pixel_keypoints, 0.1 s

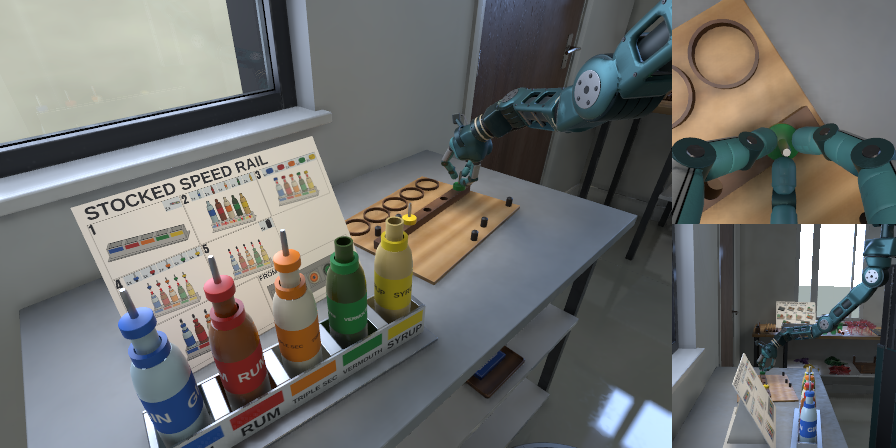R 332 -129 1000, 5 57 82, 96 20 -20, 15, tips 0 -15 152, 14 8 152, -14 8 152. Base. Camera 503, -6 -85 -52

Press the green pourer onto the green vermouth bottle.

R634378502614427503631430501t500499501i500500500m500500501 B500500500
